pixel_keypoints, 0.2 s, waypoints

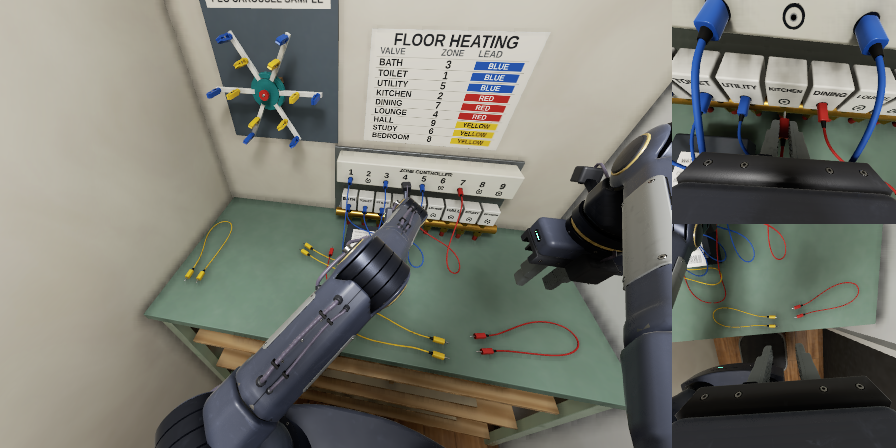R 321 88 409, 3 62 79, 98 13 -13, 32. L 217 -16 880, 13 3 99, 98 12 -13, 12. Base. Camera 708, 0 -73 -69

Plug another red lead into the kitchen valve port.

R755516498680576500716584500 L566485503564489504559489502 B499500500
